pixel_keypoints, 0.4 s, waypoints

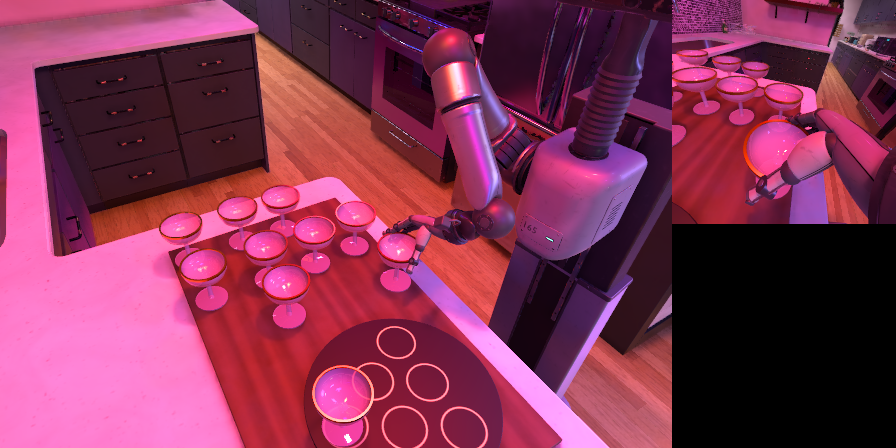R 123 53 900, -61 71 34, -30 -61 74, 81, tips 13 -16 101, 19 93 103, 4 82 105, -10 83 102. Base. Camera 1623, 0 -77 -63

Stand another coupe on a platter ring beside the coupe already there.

R602474500570561505552519495t500537505i499478506m500489500r500497500 B500500500
